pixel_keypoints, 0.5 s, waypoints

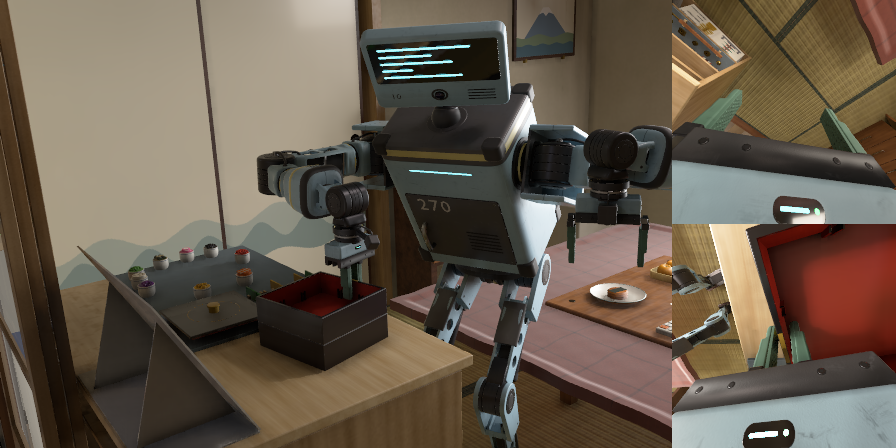R 36 149 1470, 6 96 26, -68 23 -69, 18. L 513 65 1269, 6 96 26, 92 4 -38, 110. Base. Camera 613, -6 -96 -26

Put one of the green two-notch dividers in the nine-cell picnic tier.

R511504496520578496508585496 L769457500 B500500500
